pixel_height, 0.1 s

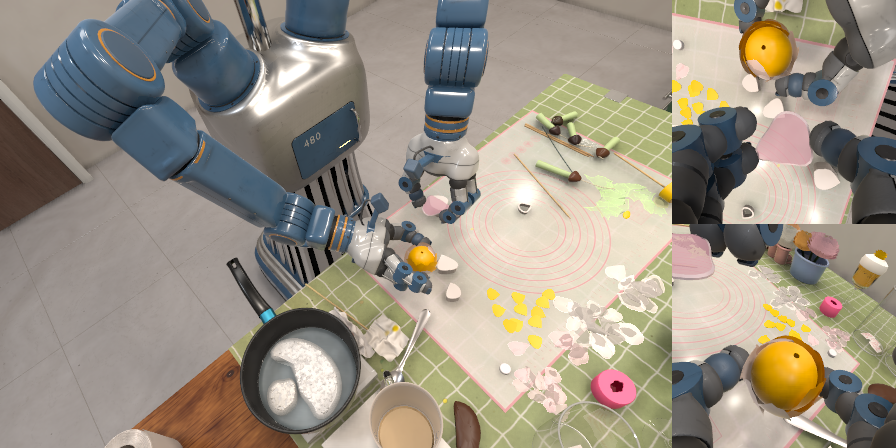R 53 558 336, 93 32 -20, -11 -27 -96, 66, tips 0 -33 115, 15 78 110, -16 32 118. L 87 503 402, -11 95 -30, -80 10 60, 35, tips 0 29 116, 15 -27 117, -15 -29 117. Camera 681, -12 80 59, 99 15 0

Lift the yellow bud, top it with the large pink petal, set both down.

R418254123500500500485t500504499i500500500m501492498 L430213181500518500496t500498499i500501500m500503500
